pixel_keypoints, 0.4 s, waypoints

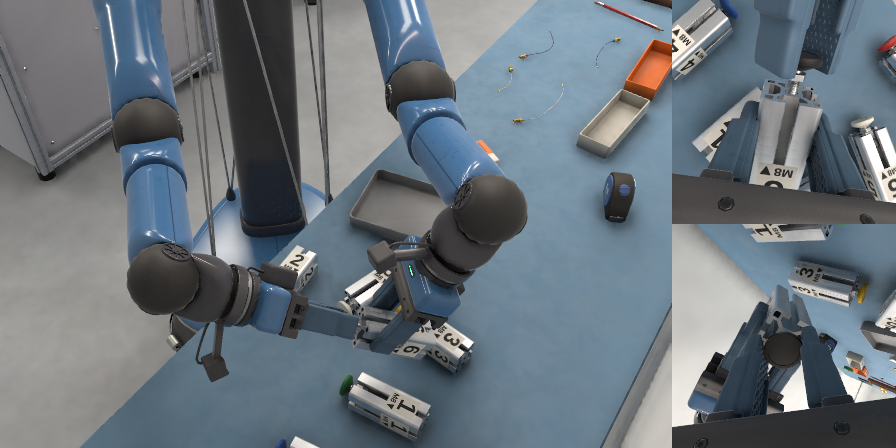R 4 119 868, 84 27 47, -45 -12 88, 29. L 55 129 890, -49 65 58, -16 -72 67, 40. Camera 870, 0 -69 -73

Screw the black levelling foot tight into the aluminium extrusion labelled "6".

R415613498503668514502617490 L597564499539628496546677503
